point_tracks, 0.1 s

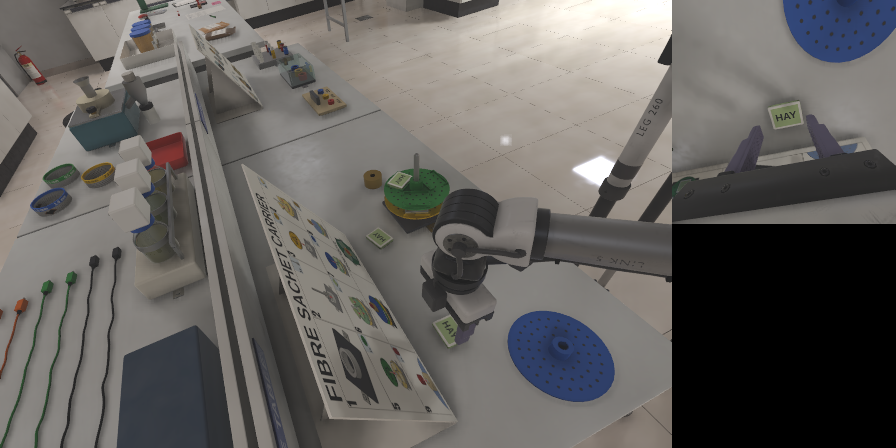R 185 154 545, 15 69 71, 35 63 -69, 61. Base. Camera 563, -16 -70 -70
0: (455.8, 274.8, 0.460)
1: (434.1, 297.7, 0.573)
2: (463.1, 338.6, 0.517)
base: (0.000, 0.000, 0.000)

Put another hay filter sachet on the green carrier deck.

0: (457.7, 282.7, 0.469)
1: (436.0, 303.7, 0.582)
2: (464.6, 344.5, 0.526)
